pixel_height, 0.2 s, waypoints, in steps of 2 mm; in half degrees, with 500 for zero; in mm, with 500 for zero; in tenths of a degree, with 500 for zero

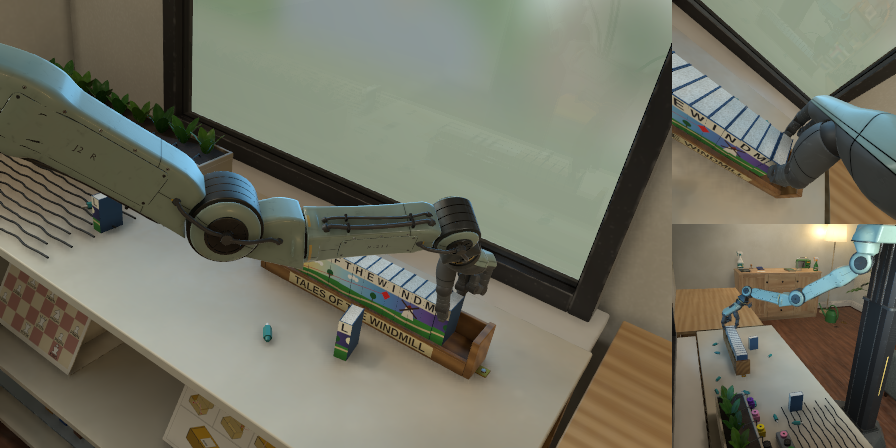R 305 718 953, 5 100 -1, 57 -2 82, 34, tips 20 21 149, 20 92 150, 8 54 76, -13 52 68. Base. Camera 1591, 6 52 85, 99 -12 0

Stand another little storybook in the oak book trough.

R451302436499500500485t501516498i502485498m500499501r500500500 B500500500
